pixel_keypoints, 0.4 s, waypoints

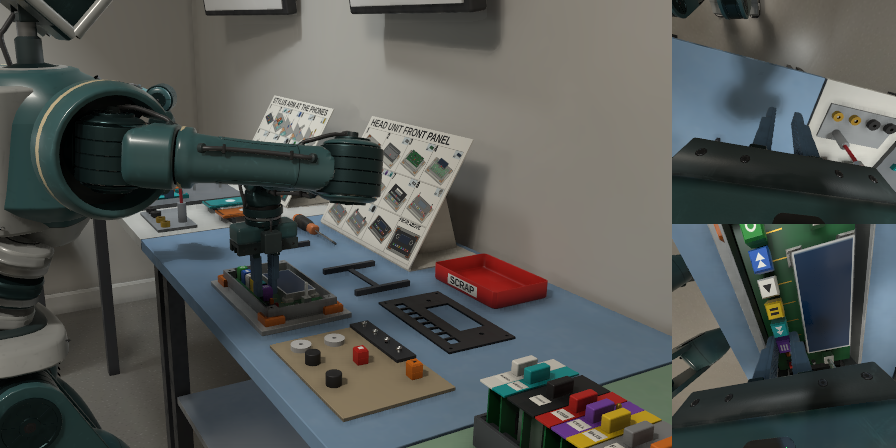R -126 114 1293, 0 96 27, 89 -13 44, 17. L -383 -74 1641, 0 96 27, -47 -24 85, 23. Base. Camera 507, 0 -96 -27

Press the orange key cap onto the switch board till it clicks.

R427497499415598497443590502 L328371500 B500500500
